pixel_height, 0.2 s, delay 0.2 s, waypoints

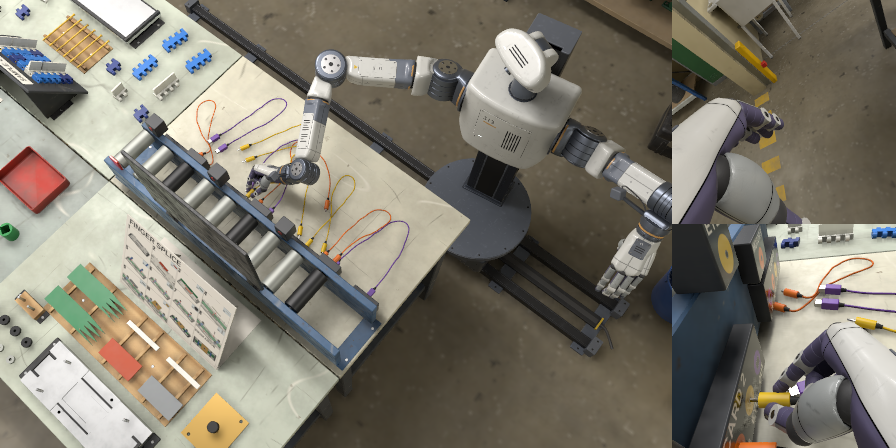R -328 1823 862, -56 73 -39, -58 -1 81, 2, tips 15 33 124, 16 56 126, 7 45 63, -10 43 56, -22 42 51. L 604 1463 477, 0 100 0, 52 0 85, 96, tips 15 12 123, 21 -106 124, 4 -106 125, -13 -107 122, -28 -104 102. Base. Camera 1880, -3 93 38, 100 3 0

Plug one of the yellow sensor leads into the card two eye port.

R249192055500499500498t506538481i508463478m500500500r500499500l500500500 L610268417 B500500501
